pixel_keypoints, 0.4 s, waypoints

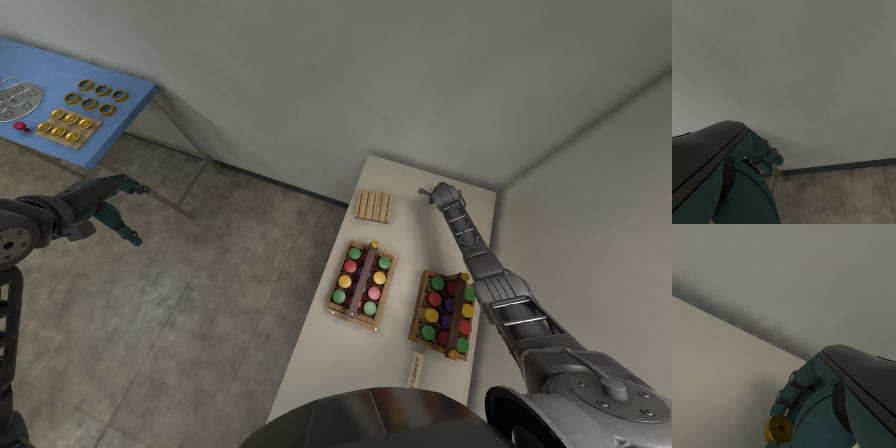R 418 -109 967, 0 34 94, 57 -77 28, 19, tips 15 28 124, 24 63 126, 7 62 125, -10 40 61. L -411 -21 467, 0 34 94, 18 93 -33, 96, tips 15 12 123, 21 -106 124, 4 -106 125, -13 -107 122. Base. Camera 1722, 0 -34 -94

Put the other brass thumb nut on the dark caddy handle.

R620421400603450414605443410t502517495i498490497m499492497r500501496 L241440500
